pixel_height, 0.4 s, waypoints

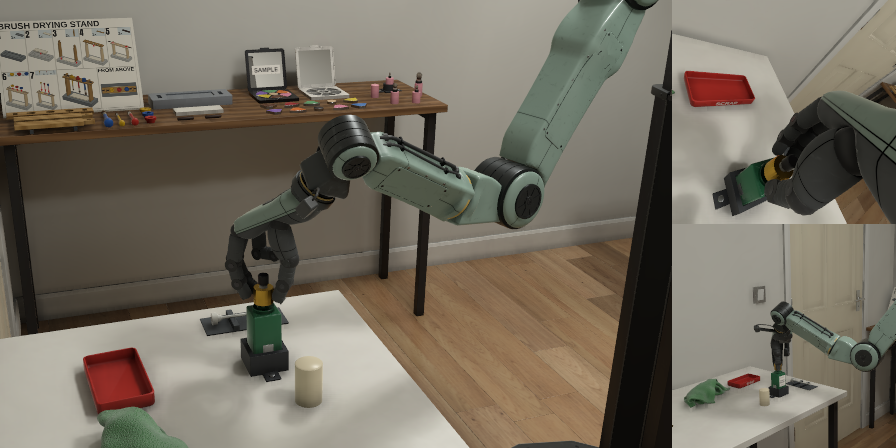R -97 555 1140, 0 100 -1, -90 0 44, 31, tips 20 31 149, 31 81 150, 8 81 150, -13 48 79. Camera 685, 1 37 93, 100 -2 0

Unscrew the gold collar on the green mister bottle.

R263287130501567499501t500499500i500499500m500500500r500500500
